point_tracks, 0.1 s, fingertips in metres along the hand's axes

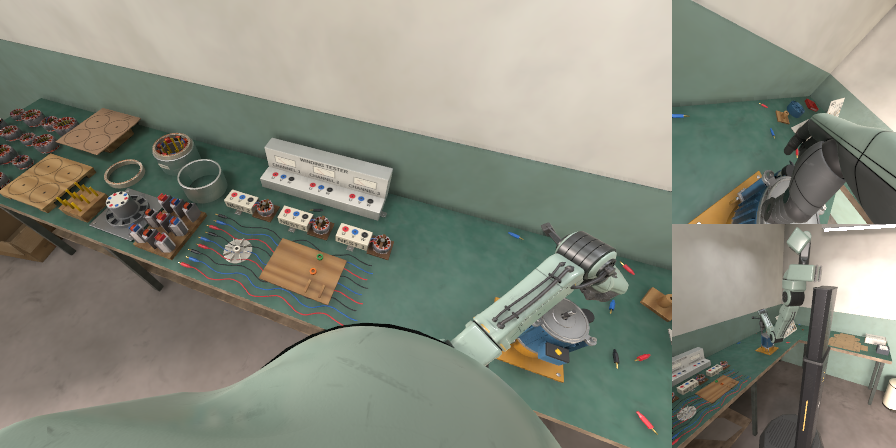R 590 162 751, 5 58 81, 99 -10 1, 52, tips 20 7 149, 20 104 150, 8 52 90, -13 48 80. Base. Head 19 54. Camera 923, 0 -58 -81
0: (602.8, 265.5, 0.653)
1: (556.3, 289.3, 0.750)
2: (584.7, 286.3, 0.751)
3 thumb: (0.020, 0.007, 0.149)
4 index: (0.020, 0.104, 0.150)
5 middle: (0.008, 0.052, 0.090)
6 ring: (-0.013, 0.048, 0.080)
base: (0.000, 0.000, 0.000)
head: (0.336, 0.950)

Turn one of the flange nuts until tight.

0: (603.9, 264.9, 0.654)
1: (560.7, 290.0, 0.748)
2: (580.4, 283.1, 0.756)
3 thumb: (0.020, 0.018, 0.137)
4 index: (0.020, 0.094, 0.137)
5 middle: (0.007, 0.052, 0.090)
head: (0.333, 0.950)
